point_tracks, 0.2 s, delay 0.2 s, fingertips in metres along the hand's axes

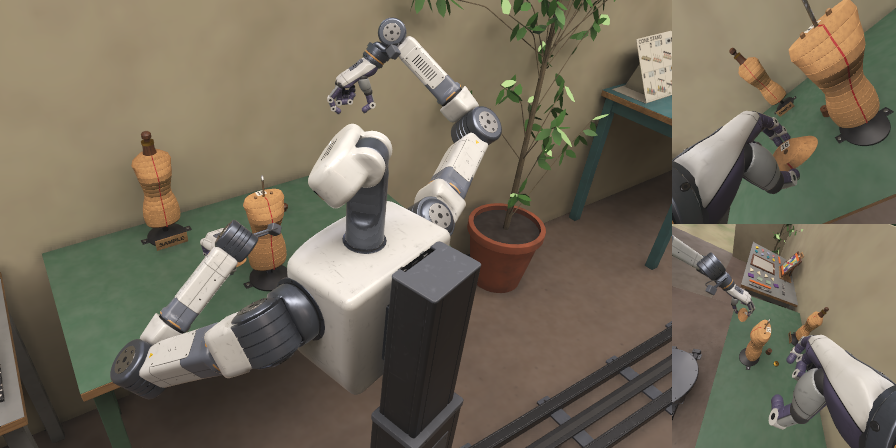R 40 -288 1468, 1 88 47, -99 7 -11, 34, tips 15 12 111, 15 81 112, 6 43 74, -10 40 66, -22 39 59. L -276 95 1420, -12 68 72, 50 67 -55, 44, tips 15 -17 124, 24 -76 126, 6 -75 125, -10 -42 57, -22 -42 52. Base. Camera 1889, 1 -81 -59
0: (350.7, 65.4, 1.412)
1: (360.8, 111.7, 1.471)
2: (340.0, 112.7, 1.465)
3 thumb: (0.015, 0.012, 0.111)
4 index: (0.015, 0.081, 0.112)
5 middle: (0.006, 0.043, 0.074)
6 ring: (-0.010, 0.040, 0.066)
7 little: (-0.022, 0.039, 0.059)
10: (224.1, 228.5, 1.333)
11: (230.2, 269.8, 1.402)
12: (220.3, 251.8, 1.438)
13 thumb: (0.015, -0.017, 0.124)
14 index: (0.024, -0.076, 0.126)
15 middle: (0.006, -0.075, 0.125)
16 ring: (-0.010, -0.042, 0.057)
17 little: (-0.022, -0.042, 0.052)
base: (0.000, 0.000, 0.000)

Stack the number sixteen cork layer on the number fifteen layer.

0: (350.8, 65.3, 1.412)
1: (360.8, 111.7, 1.471)
2: (340.1, 112.6, 1.465)
3 thumb: (0.015, 0.013, 0.111)
5 middle: (0.006, 0.044, 0.073)
7 little: (-0.021, 0.039, 0.060)
10: (231.2, 186.8, 1.309)
11: (235.9, 228.8, 1.382)
12: (228.0, 215.6, 1.409)
13 thumb: (0.015, -0.024, 0.123)
14 index: (0.023, -0.072, 0.125)
15 middle: (0.006, -0.073, 0.125)
16 ring: (-0.010, -0.041, 0.058)
